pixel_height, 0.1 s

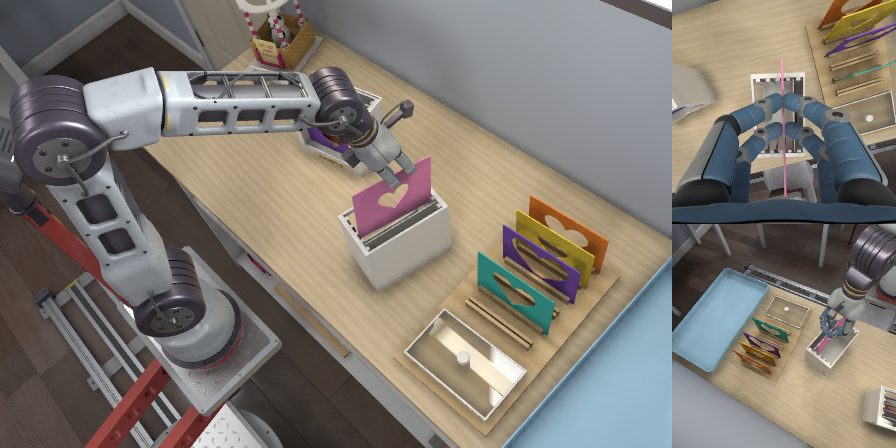R -74 905 687, 28 95 15, 48 0 -88, 0, tips 18 -7 146, 18 6 146, -18 7 146, -18 -8 146. Base. Camera 1195, -17 83 54, 98 21 0

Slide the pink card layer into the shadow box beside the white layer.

R397174276501500498500t500502499i500496498m500496498r500505498
